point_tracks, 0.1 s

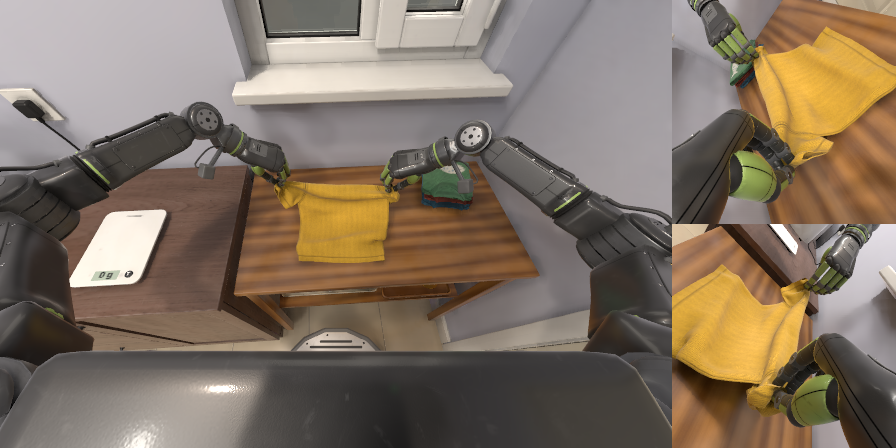R 159 -99 637, -12 37 92, -99 -11 -8, 0, tips 16 43 123, 21 57 125, 4 54 124, -12 51 122, -27 53 109. L -165 -117 636, 0 37 93, -100 -2 1, 0, tips 15 -44 122, 21 -57 126, 4 -52 124, -12 -51 122, -27 -53 109. Base. Head 0 57. Camera 597, 0 -54 -84
0: (410.4, 160.2, 0.527)
1: (395.7, 187.7, 0.638)
2: (388.7, 186.8, 0.636)
3: (0.016, 0.043, 0.123)
4: (0.021, 0.057, 0.125)
5: (0.004, 0.054, 0.124)
6: (-0.012, 0.051, 0.122)
7: (-0.027, 0.053, 0.109)
10: (262.5, 152.2, 0.525)
11: (271.7, 180.7, 0.636)
12: (278.9, 180.9, 0.636)
13: (0.015, -0.044, 0.122)
14: (0.021, -0.057, 0.126)
15: (0.004, -0.052, 0.124)
16: (-0.012, -0.051, 0.122)
17: (-0.027, -0.053, 0.109)
base: (0.000, 0.000, 0.000)
head: (0.001, 1.002)

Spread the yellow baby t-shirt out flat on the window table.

0: (408.9, 157.4, 0.540)
1: (394.7, 183.9, 0.652)
2: (387.9, 183.1, 0.650)
3: (0.016, 0.051, 0.119)
4: (0.020, 0.049, 0.122)
5: (0.004, 0.052, 0.123)
10: (265.5, 151.0, 0.541)
11: (273.7, 178.1, 0.654)
12: (280.8, 178.3, 0.654)
13: (0.016, -0.052, 0.119)
14: (0.020, -0.049, 0.123)
16: (-0.012, -0.052, 0.122)
